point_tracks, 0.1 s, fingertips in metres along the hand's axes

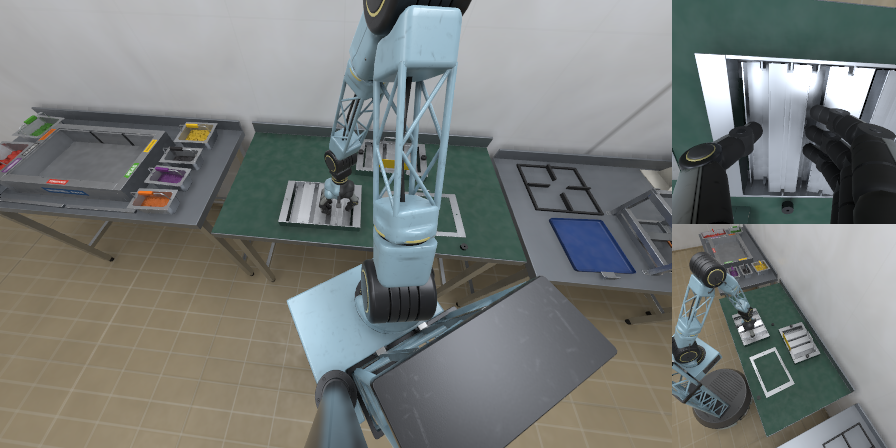R 10 -75 967, -2 50 87, -100 -8 3, 58, tips 0 -42 176, 30 42 178, 0 40 178, -30 39 178. Base. Camera 836, 0 -51 -86
0: (338.3, 187.9, 0.863)
1: (346.4, 206.3, 0.966)
2: (328.4, 204.8, 0.968)
3 thumb: (0.000, -0.042, 0.176)
4 index: (0.030, 0.042, 0.178)
5 middle: (0.000, 0.040, 0.178)
6 ring: (-0.030, 0.039, 0.178)
base: (0.000, 0.000, 0.000)

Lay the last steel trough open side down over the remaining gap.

0: (338.4, 185.4, 0.850)
1: (346.8, 204.3, 0.953)
2: (328.3, 202.8, 0.955)
4 index: (0.030, 0.041, 0.178)
5 middle: (0.000, 0.041, 0.178)
6 ring: (-0.030, 0.040, 0.178)
